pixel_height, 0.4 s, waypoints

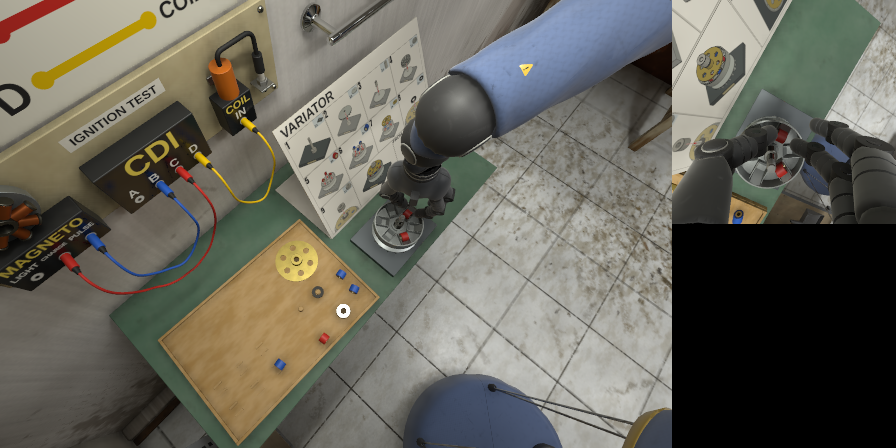R 188 650 326, 16 98 11, 95 -13 -27, 28, tips 0 -20 177, 15 43 179, -15 19 178. Base. Camera 750, 3 92 39, 100 -4 0

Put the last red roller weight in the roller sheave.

R399214149501502500493t500498500i500480500m500501500 B500500500
